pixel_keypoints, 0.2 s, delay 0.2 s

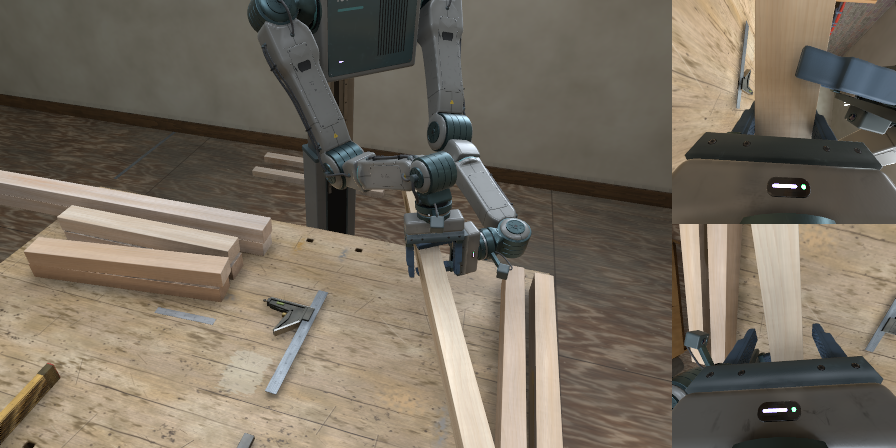R 200 91 1024, 9 89 44, -100 8 5, 80. L 185 73 1079, -97 20 -13, -9 -80 -59, 64. Camera 1743, 0 -80 -60

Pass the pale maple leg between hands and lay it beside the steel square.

R596502512619577512572583512 L636529500585525503584566496
